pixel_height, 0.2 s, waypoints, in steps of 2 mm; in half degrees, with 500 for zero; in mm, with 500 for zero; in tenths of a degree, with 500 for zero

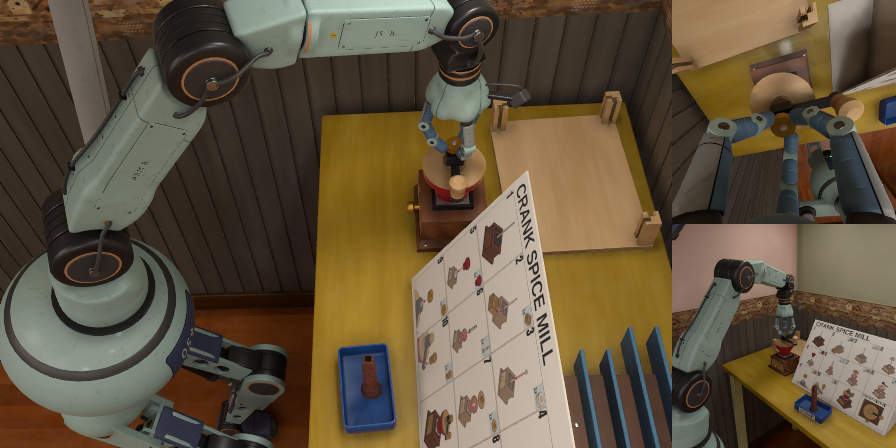R 111 920 810, 0 100 0, -71 0 -70, 22, tips 0 -20 146, 18 5 145, -9 16 145. Base. Camera 1925, -7 81 58, 100 8 0

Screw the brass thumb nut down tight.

R455141503499518501484t501523488i472498486m513466482 B499500500
